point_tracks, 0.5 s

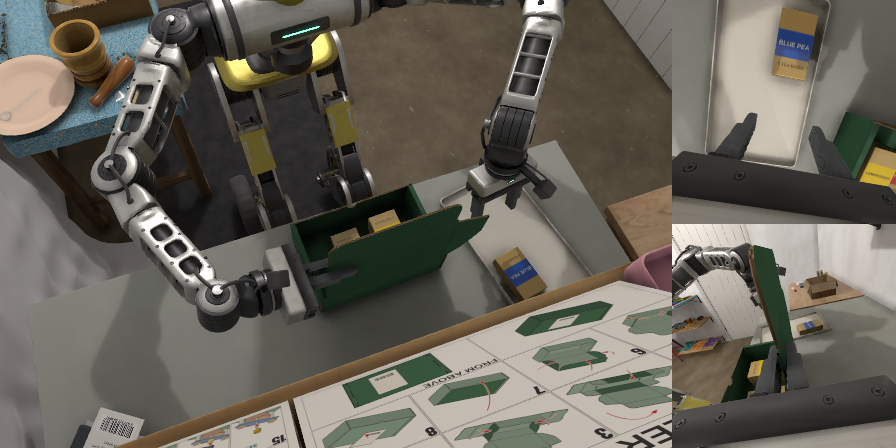R 16 67 884, 90 -25 35, 39 83 -39, 8. L 295 -26 1042, 9 59 80, -89 40 -20, 67. Base. Camera 1821, 1 -43 -90
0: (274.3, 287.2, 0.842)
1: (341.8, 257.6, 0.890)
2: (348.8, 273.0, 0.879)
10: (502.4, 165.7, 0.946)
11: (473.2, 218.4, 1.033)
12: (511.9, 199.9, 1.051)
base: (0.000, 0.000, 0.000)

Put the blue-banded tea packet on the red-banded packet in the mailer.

0: (274.4, 287.5, 0.842)
1: (342.4, 259.1, 0.890)
2: (348.3, 272.3, 0.880)
10: (535.7, 222.7, 0.933)
11: (504.6, 272.0, 1.019)
12: (542.6, 250.1, 1.038)
